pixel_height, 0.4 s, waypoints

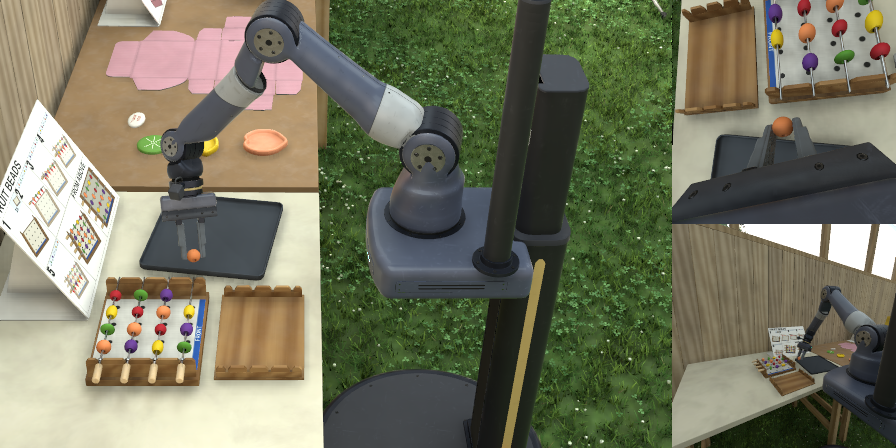R -265 1300 1625, 10 87 -48, -98 0 -21, 26. Base. Camera 1376, 1 60 80, 100 -2 0

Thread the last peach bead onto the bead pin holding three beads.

R193265056475518496474 B500500500
